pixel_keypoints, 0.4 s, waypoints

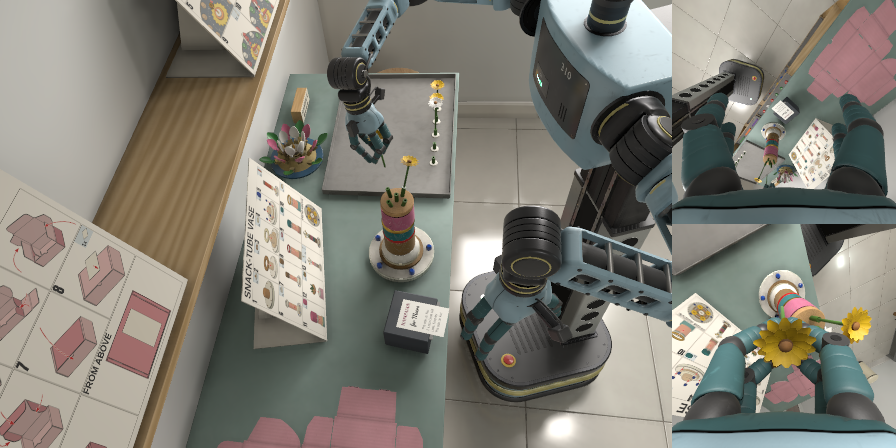R 92 -167 1352, 31 67 68, 79 22 -57, 1, tips 19 -9 131, 19 8 132, -19 9 131, -19 -5 131. L 262 147 858, 14 56 81, -88 45 -16, 112, tips 19 66 131, 19 -66 131, -19 -66 131, -19 66 131. Base. Camera 1362, -14 -56 -81

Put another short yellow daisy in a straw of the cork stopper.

R518354470532416467536418470t500503498i500494497m500497499r500503499 L683588500636676500709615500 B500500500
